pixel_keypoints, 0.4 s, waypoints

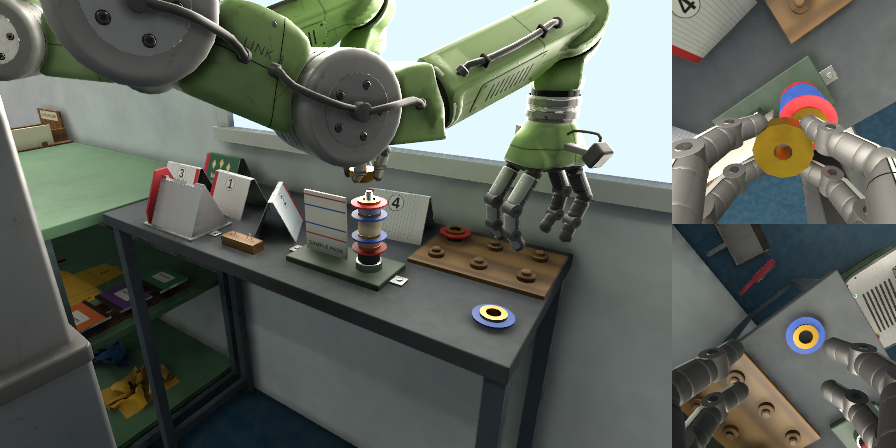R 264 10 606, 2 92 38, -95 14 -28, 58, tips 19 -37 147, 18 37 147, -18 37 147, -18 -37 147. L 45 -90 758, 2 92 39, 31 36 -88, 23, tips 19 19 147, 18 -20 147, -18 -19 147, -18 18 146. Base. Camera 384, -3 -92 -38

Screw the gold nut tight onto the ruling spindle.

R708377500t500500500i500500500m500500500r500500500 L533315473535430481529424466t499489496i500515495m500515495r500488495 B500500500
